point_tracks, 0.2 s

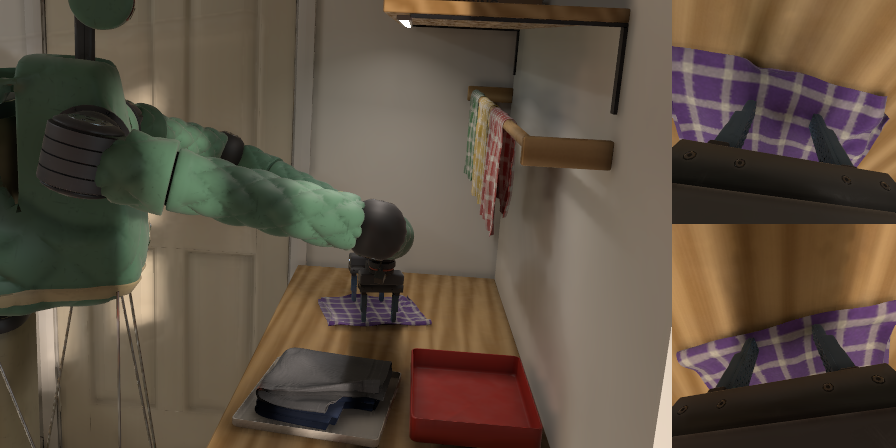R 109 239 2048, -5 97 23, -99 -2 -12, 66. L 88 201 2207, -5 97 23, 99 2 12, 66. Base. Camera 1529, 5 -97 -23
0: (380.3, 271.3, 2.020)
1: (394.0, 316.0, 2.053)
2: (360.9, 315.8, 2.042)
10: (369.2, 253.9, 2.179)
11: (382.0, 295.7, 2.212)
12: (351.4, 295.5, 2.202)
base: (0.000, 0.000, 0.000)

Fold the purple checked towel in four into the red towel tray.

0: (380.4, 274.2, 2.022)
1: (394.1, 318.8, 2.055)
2: (361.0, 318.7, 2.044)
10: (369.3, 256.5, 2.180)
11: (382.1, 298.2, 2.213)
12: (351.5, 298.0, 2.202)
